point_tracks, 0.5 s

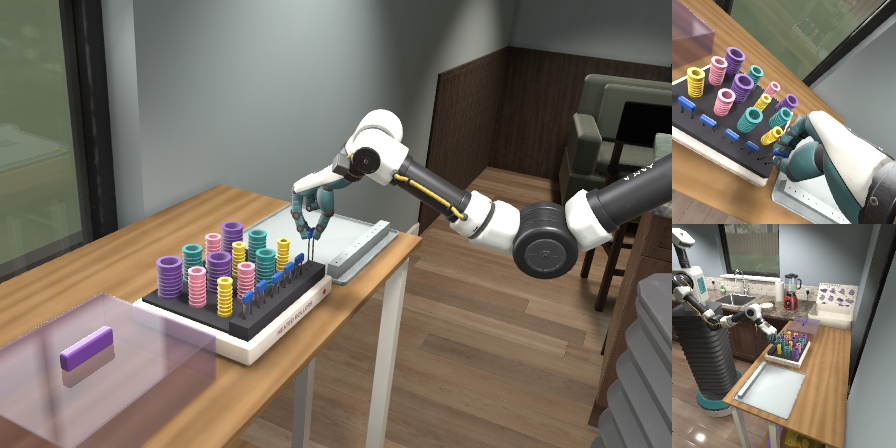R -45 13 1115, -7 91 40, -90 -24 37, 3, tips 15 36 124, 24 54 126, 6 55 125, -10 43 56, -22 42 51. Base. Camera 601, 7 -91 -40
0: (314.2, 167.5, 1.067)
1: (315.8, 231.8, 1.111)
2: (304.5, 228.7, 1.120)
3: (0.015, 0.036, 0.124)
4: (0.024, 0.054, 0.126)
5: (0.006, 0.055, 0.125)
6: (-0.010, 0.043, 0.056)
7: (-0.022, 0.042, 0.051)
base: (0.000, 0.000, 0.000)

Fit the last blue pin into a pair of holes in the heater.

0: (314.7, 173.3, 1.070)
1: (314.4, 236.9, 1.115)
2: (304.9, 233.9, 1.123)
3: (0.016, 0.050, 0.119)
4: (0.022, 0.047, 0.123)
5: (0.005, 0.049, 0.122)
6: (-0.010, 0.044, 0.055)
